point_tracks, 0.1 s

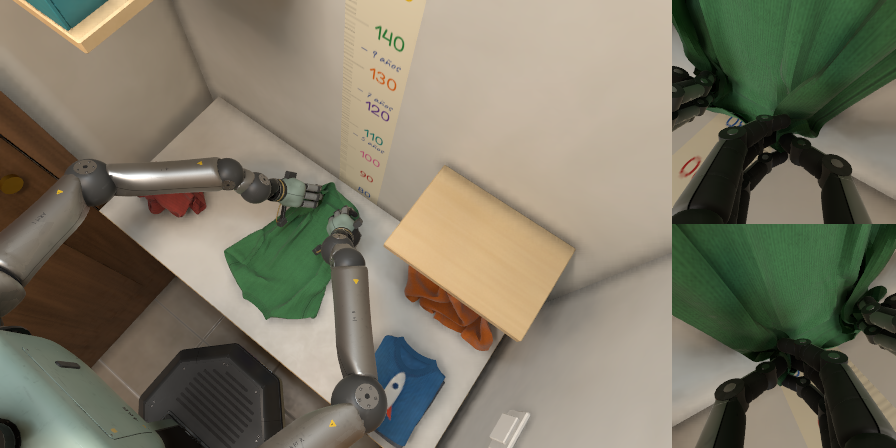R 36 -10 1212, 14 -31 94, -63 -76 -15, 0, tips 0 -5 142, 23 2 145, 0 12 148, -23 1 144. L -65 -86 1237, 56 1 83, -79 -29 54, 0, tips 0 4 142, 23 -2 144, 0 -13 148, -23 -1 144. Base. Camera 1176, 1 -35 -94
0: (342.5, 233.3, 1.099)
1: (350.0, 222.1, 1.214)
2: (345.6, 216.7, 1.211)
3: (0.000, -0.005, 0.142)
4: (0.023, 0.002, 0.145)
5: (0.000, 0.012, 0.148)
6: (-0.023, 0.001, 0.144)
10: (284.9, 190.3, 1.137)
11: (309.7, 192.4, 1.242)
12: (315.0, 194.1, 1.231)
13: (0.000, 0.004, 0.142)
14: (0.023, -0.002, 0.144)
15: (0.000, -0.013, 0.148)
16: (-0.023, -0.001, 0.144)
base: (0.000, 0.000, 0.000)

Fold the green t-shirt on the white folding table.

0: (342.1, 234.2, 1.089)
1: (350.5, 224.1, 1.204)
2: (345.3, 219.2, 1.202)
3: (0.000, 0.002, 0.139)
4: (0.023, 0.002, 0.144)
5: (0.000, 0.001, 0.144)
6: (-0.023, 0.002, 0.144)
10: (280.7, 189.6, 1.131)
11: (304.8, 191.3, 1.237)
12: (310.0, 194.2, 1.228)
13: (0.000, -0.002, 0.139)
15: (0.000, -0.002, 0.144)
